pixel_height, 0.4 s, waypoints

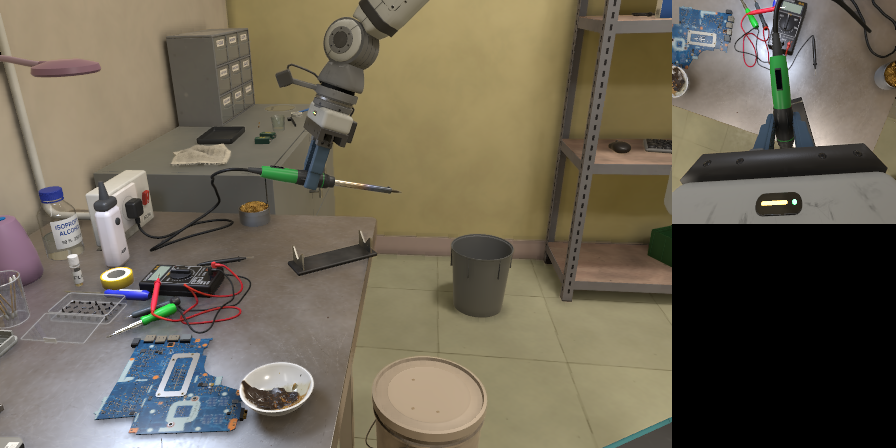R -53 279 844, -34 93 -12, -25 4 97, 23. Camera 452, -1 39 92, 100 3 0

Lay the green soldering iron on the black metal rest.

R321220084510477482477
